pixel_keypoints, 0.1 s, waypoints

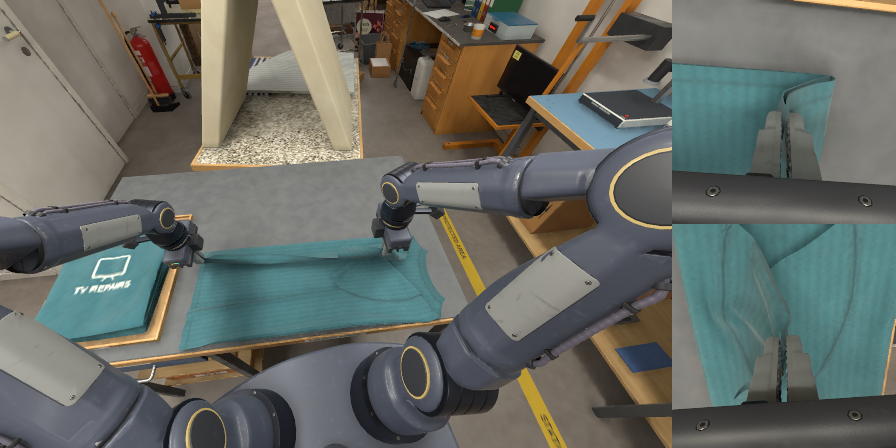R 128 64 650, 0 62 79, 14 78 -61, 4. L -381 96 709, -2 49 87, -13 -86 49, 4. Base. Head -15 52. Camera 1510, 0 -61 -79

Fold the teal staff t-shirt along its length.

R558524511548555511551572504 L342531507365557501364564506 B500500500 E504500
